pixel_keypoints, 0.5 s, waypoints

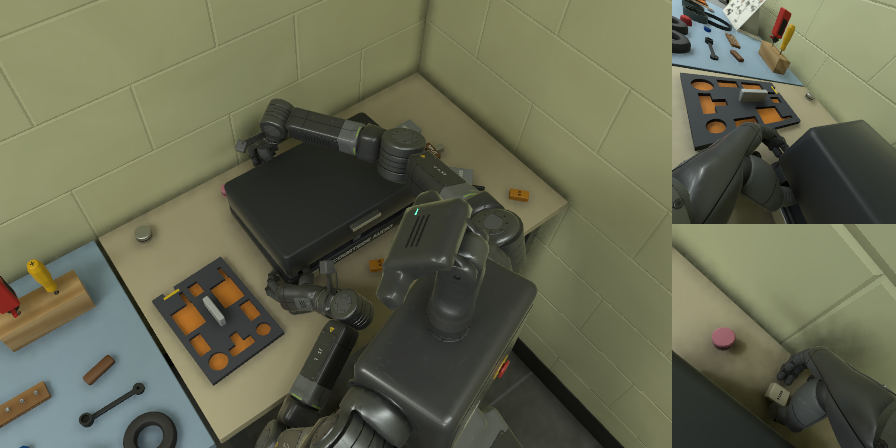R -179 -144 1617, 17 70 69, -64 -45 62, 33, tips 15 23 124, 24 71 125, 6 71 125, -10 40 66, -21 39 60. L -108 110 1413, -20 -45 87, 94 -34 4, 48, tips 15 -15 124, 24 -78 125, 6 -79 125, -10 -40 66, -21 -39 59. Base. Camera 1268, 0 -57 -82

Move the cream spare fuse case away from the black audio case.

R420362497434420505423407500t500500500i500500500m500499500r500500501l500500500 L460613500464563500439577500t504499500i500500500m500500500r500500500l500500499 B500500500
